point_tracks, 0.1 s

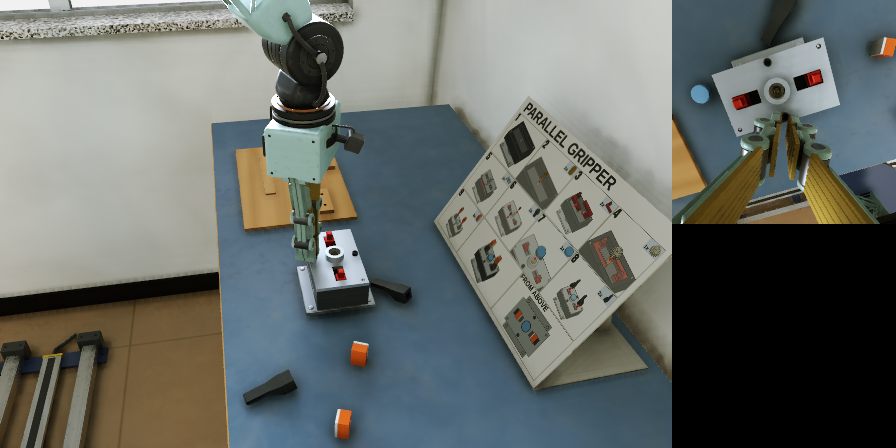R -48 36 966, -1 80 60, -25 58 -78, 7. Camera 710, 1 -80 -60
0: (304.8, 184.2, 0.894)
1: (308.8, 240.0, 0.976)
2: (304.0, 250.0, 0.955)

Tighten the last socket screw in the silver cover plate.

0: (306.3, 184.1, 0.896)
1: (311.2, 241.2, 0.975)
2: (304.2, 247.4, 0.962)
